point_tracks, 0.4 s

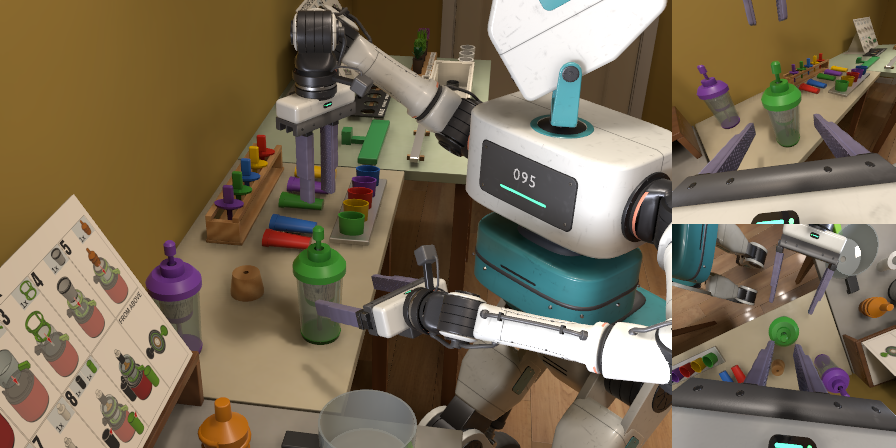R -29 -56 1367, 1 87 49, -69 36 -63, 36. L 25 116 1387, -58 -5 81, 78 -31 54, 109. Base. Camera 1663, -1 -87 -49
0: (315.7, 119.2, 1.308)
1: (329.1, 182.7, 1.384)
2: (304.6, 194.4, 1.349)
10: (397.7, 303.4, 1.290)
11: (380.1, 280.4, 1.422)
12: (319.5, 308.3, 1.352)
base: (0.000, 0.000, 0.000)

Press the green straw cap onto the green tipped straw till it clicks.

0: (315.3, 114.8, 1.305)
1: (328.7, 178.8, 1.381)
2: (304.1, 190.3, 1.345)
10: (401.4, 304.8, 1.281)
11: (383.7, 281.3, 1.413)
12: (322.8, 309.4, 1.344)
